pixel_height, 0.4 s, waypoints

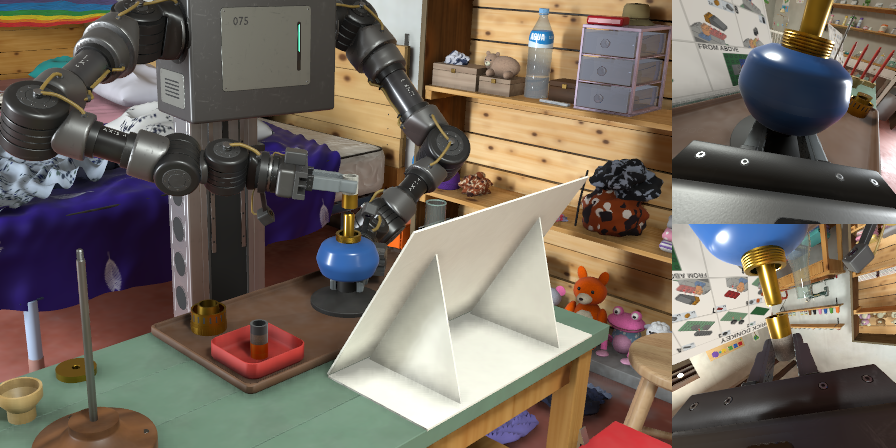R 30 368 1321, 99 13 3, -4 1 100, 26. L 32 549 1325, -18 14 -97, -98 0 18, 36. Camera 592, 1 32 95, 100 -2 0

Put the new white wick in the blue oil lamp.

R348188216500500499495 L347283042502500500486
